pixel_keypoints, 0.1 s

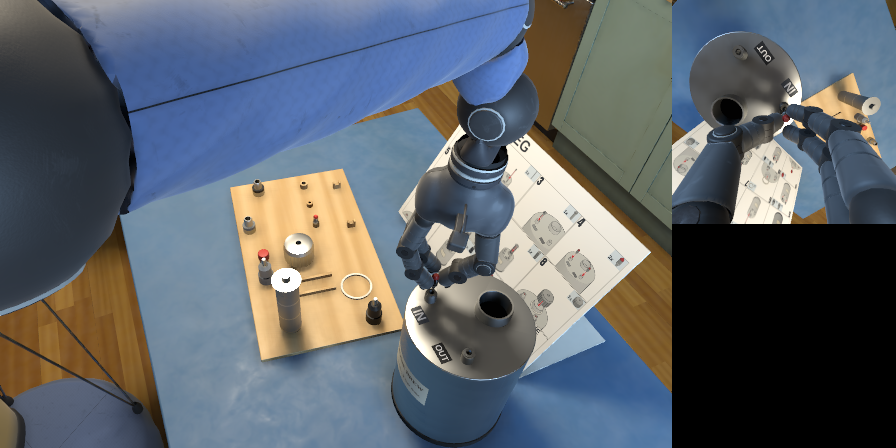R 137 63 728, -8 68 73, -94 -29 17, 0, tips 0 -11 177, 15 13 179, -15 9 177. Base. Camera 845, 0 -68 -73

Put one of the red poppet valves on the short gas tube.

R622481504t500503499i500495498m500500500 B500500500
